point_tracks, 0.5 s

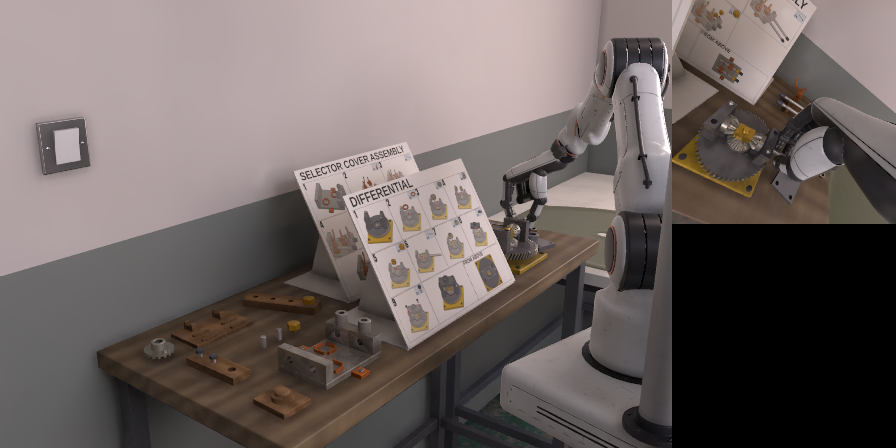R 464 -4 1770, -1 96 28, -76 -19 63, 6, tips 21 51 177, 34 79 178, 9 79 178, -14 60 80, -31 60 72. Base. Camera 1457, -2 -96 -29
0: (525.0, 174.2, 1.737)
1: (526.0, 222.4, 1.762)
2: (516.2, 220.4, 1.778)
3: (0.021, 0.051, 0.177)
4: (0.034, 0.079, 0.178)
5: (0.009, 0.079, 0.178)
6: (-0.014, 0.060, 0.080)
7: (-0.031, 0.060, 0.072)
base: (0.000, 0.000, 0.000)

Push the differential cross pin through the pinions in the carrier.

0: (525.0, 174.1, 1.737)
1: (524.9, 222.0, 1.764)
2: (517.5, 220.5, 1.777)
3: (0.021, 0.057, 0.175)
4: (0.033, 0.076, 0.177)
5: (0.009, 0.076, 0.177)
6: (-0.014, 0.061, 0.080)
